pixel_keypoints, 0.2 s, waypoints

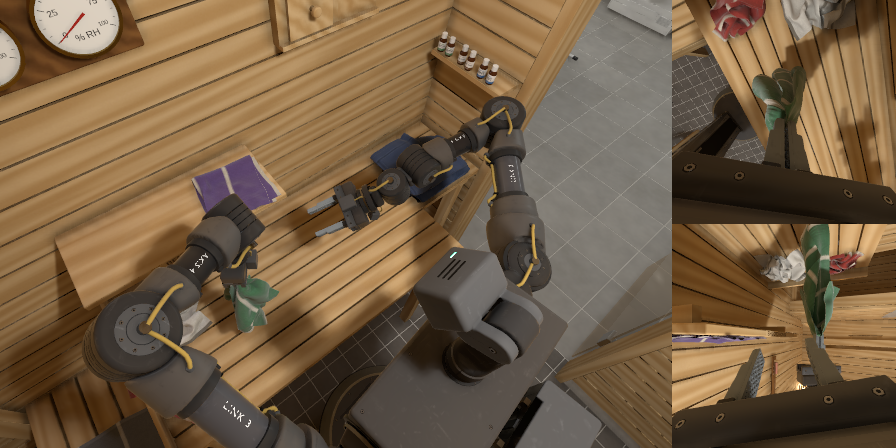R -48 -6 957, -90 40 19, 34 90 -28, 53. L -221 127 894, -7 53 84, -5 -85 53, 2. Base. Camera 1189, 2 -53 -85

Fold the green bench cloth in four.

R524470515476479506487521499 L392522463402557466402566470 B500500500
